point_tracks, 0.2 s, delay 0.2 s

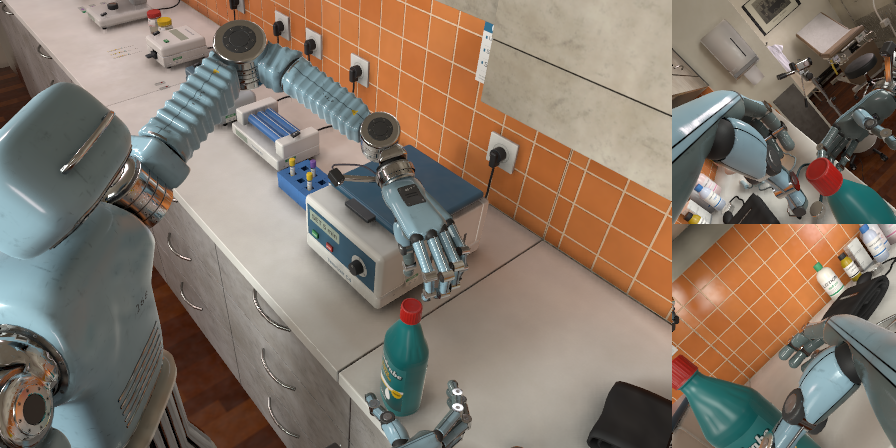R 122 274 913, -13 -53 84, 99 -8 10, 108, tips 16 23 126, 25 155 127, 7 155 127, -11 156 122, -28 156 103. L 133 88 916, 8 86 50, -37 -43 82, 56, tips 16 -53 128, 25 -125 127, 6 -125 127, -11 -126 122, -27 -129 106. Camera 972, 0 -75 -66
0: (432.4, 461.9, 0.812)
1: (372.2, 399.9, 0.906)
2: (450.9, 391.0, 0.919)
3: (0.016, 0.023, 0.126)
4: (0.025, 0.155, 0.127)
5: (0.007, 0.155, 0.127)
6: (-0.011, 0.156, 0.122)
7: (-0.028, 0.156, 0.103)
10: (417.8, 212.4, 0.857)
11: (407.2, 266.3, 0.947)
12: (430.5, 290.6, 0.886)
13: (0.016, -0.053, 0.128)
14: (0.025, -0.125, 0.127)
15: (0.006, -0.125, 0.127)
16: (-0.011, -0.126, 0.122)
17: (-0.027, -0.129, 0.106)

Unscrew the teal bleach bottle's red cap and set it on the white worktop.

0: (433.5, 461.0, 0.823)
1: (373.1, 401.3, 0.917)
2: (450.5, 391.0, 0.931)
10: (417.5, 213.5, 0.860)
11: (406.8, 267.1, 0.950)
12: (430.1, 291.5, 0.888)
